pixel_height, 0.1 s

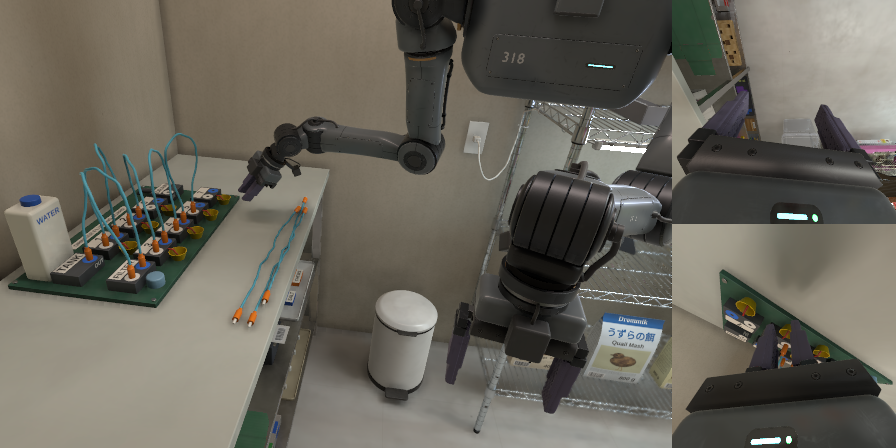R -227 504 1080, -58 81 8, 48 42 -77, 21. L 207 364 321, 0 100 0, 95 0 -32, 94. Base. Camera 590, 3 48 88, 100 -6 0

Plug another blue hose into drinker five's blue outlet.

R259191086525490478500 L499380226 B500500500
